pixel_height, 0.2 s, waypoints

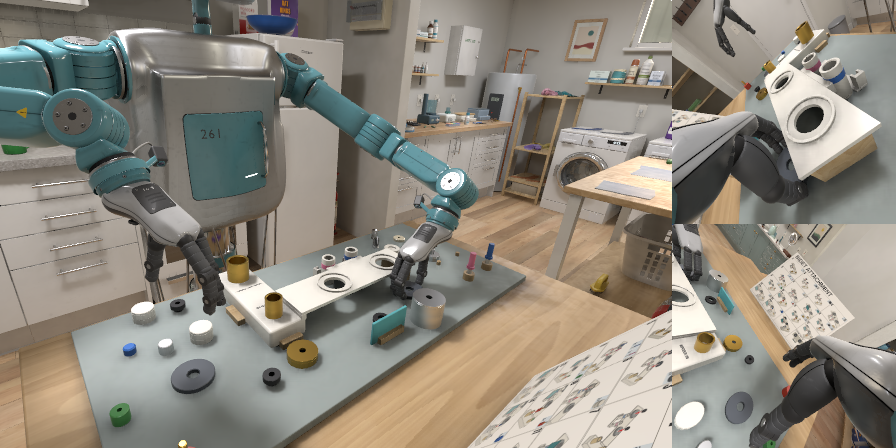R -187 268 407, 2 100 -1, 87 -2 -49, 96, tips 15 -12 123, 24 105 124, 6 106 125. L 173 407 653, -1 100 -1, 70 1 71, 55, tips 15 -10 124, 24 -80 126, 6 -80 125. Base. Camera 436, 2 39 92, 100 -5 0

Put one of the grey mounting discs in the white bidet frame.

R180285167t500500500i499500500m500500500 L409285029500500500485t500495500i500503500m500503499 B500500500
